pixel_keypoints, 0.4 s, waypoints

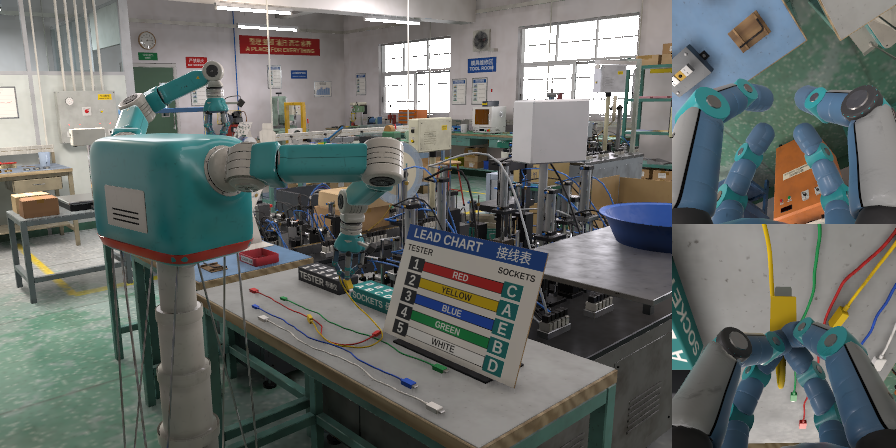R 33 143 1663, -6 96 28, -99 -8 7, 0, tips 0 -1 120, 6 0 123, 0 9 121, -10 0 122. L -411 -311 2069, 3 98 20, 74 12 -66, 24, tips 0 19 123, 19 0 123, 0 -19 123, -19 0 123. Base. Camera 628, -2 -98 -21

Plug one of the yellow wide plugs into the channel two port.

R503504546500560554493558553t500520483i464500466m500469472r533500470 L379313500385366502379365498t500500500i500500500m500500500r500500500 B500500500
